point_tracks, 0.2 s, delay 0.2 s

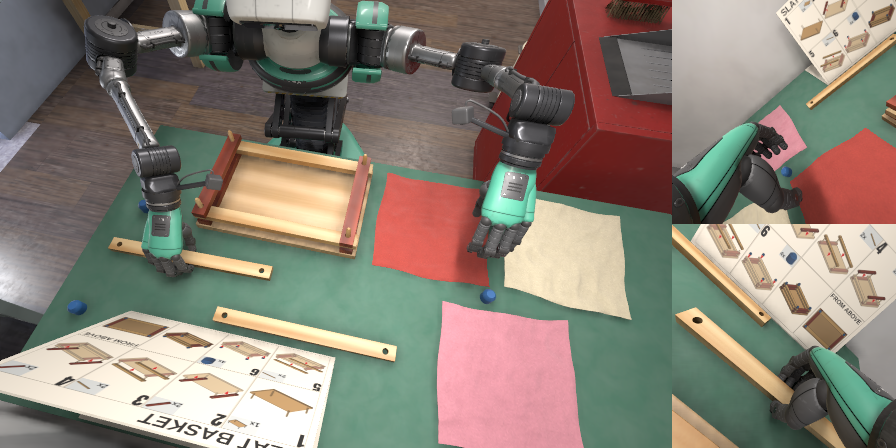R -314 73 749, 0 47 88, -7 88 -47, 27, tips 15 24 125, 21 66 126, 4 66 125, -13 64 121, -28 66 110. L 250 9 624, -1 48 88, 24 -85 46, 59, tips 15 -10 124, 21 -84 126, 4 -84 125, -13 -85 122, -28 -87 109. Base. Camera 1511, 1 -48 -88
0: (164.1, 231.6, 0.644)
1: (190.9, 247.1, 0.760)
2: (185.0, 267.2, 0.738)
3: (0.015, 0.024, 0.125)
4: (0.021, 0.066, 0.126)
5: (0.004, 0.066, 0.125)
6: (-0.013, 0.064, 0.121)
7: (-0.028, 0.066, 0.110)
10: (504.9, 190.5, 0.518)
11: (477.0, 209.6, 0.642)
12: (474.5, 248.0, 0.605)
13: (0.015, -0.010, 0.124)
14: (0.021, -0.084, 0.126)
15: (0.004, -0.084, 0.125)
16: (-0.013, -0.085, 0.122)
17: (-0.028, -0.087, 0.109)
base: (0.000, 0.000, 0.000)

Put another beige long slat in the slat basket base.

0: (164.3, 231.9, 0.645)
1: (190.8, 248.0, 0.760)
2: (185.5, 266.2, 0.741)
3: (0.015, 0.030, 0.124)
4: (0.021, 0.063, 0.125)
5: (0.004, 0.062, 0.125)
6: (-0.013, 0.060, 0.121)
7: (-0.028, 0.061, 0.110)
10: (504.9, 190.5, 0.518)
11: (477.0, 209.5, 0.642)
12: (474.5, 248.1, 0.605)
